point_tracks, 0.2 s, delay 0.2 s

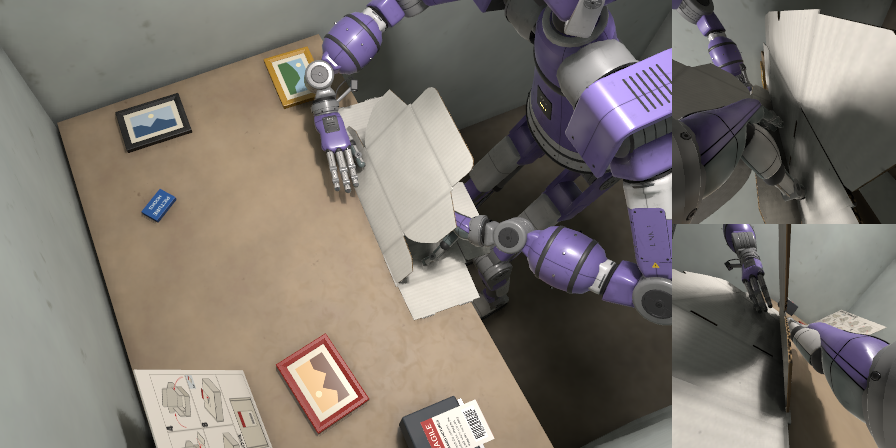R 17 -129 1517, 11 77 63, 21 61 -77, 26, tips 50 106 74, 26 140 101, 5 154 102, -18 145 97. L 177 32 1409, -78 50 39, 36 85 -37, 96, tips 15 9 122, 21 -103 125, 4 -107 126, -13 -107 122. Base. Camera 2092, 0 -44 -90
0: (336.8, 125.2, 1.441)
1: (340.0, 163.6, 1.534)
2: (344.2, 174.1, 1.499)
3: (0.050, 0.106, 0.074)
4: (0.026, 0.140, 0.101)
5: (0.005, 0.154, 0.102)
6: (-0.018, 0.145, 0.097)
10: (461.5, 210.2, 1.362)
11: (426.0, 260.7, 1.387)
12: (404.6, 215.3, 1.430)
13: (0.015, 0.009, 0.122)
14: (0.021, -0.103, 0.125)
15: (0.004, -0.107, 0.126)
16: (-0.013, -0.107, 0.122)
base: (0.000, 0.000, 0.000)

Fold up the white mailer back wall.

0: (324.0, 120.5, 1.423)
1: (327.0, 159.8, 1.517)
2: (329.8, 170.8, 1.480)
3: (0.053, 0.104, 0.074)
4: (0.026, 0.143, 0.097)
6: (-0.017, 0.146, 0.096)
10: (460.4, 211.9, 1.366)
11: (424.8, 260.5, 1.392)
12: (405.1, 220.3, 1.432)
13: (0.019, 0.008, 0.123)
14: (0.025, -0.091, 0.128)
15: (0.004, -0.106, 0.125)
